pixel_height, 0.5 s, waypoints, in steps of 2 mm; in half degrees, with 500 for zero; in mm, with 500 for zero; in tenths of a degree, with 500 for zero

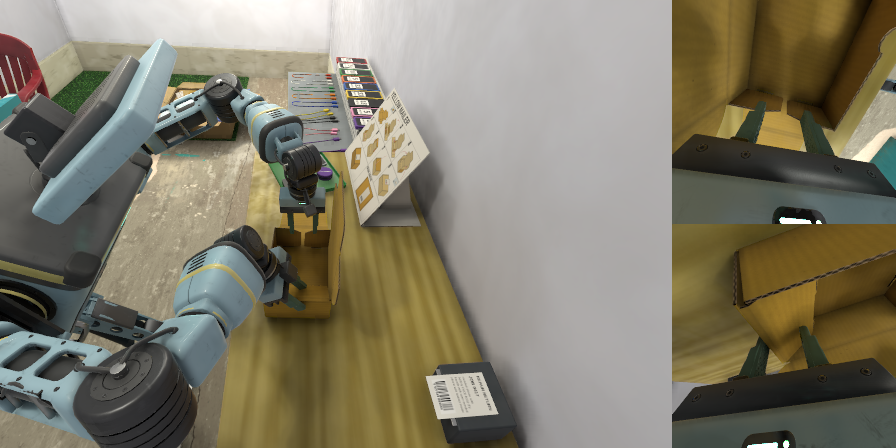R -32 663 468, 54 83 12, -2 -13 99, 43. L -38 651 675, 3 100 0, -100 3 -5, 50. Base. Camera 1582, 5 68 73, 100 -7 0

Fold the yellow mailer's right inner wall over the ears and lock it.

R299307441463500499480 L302230459500500501501 B500500500
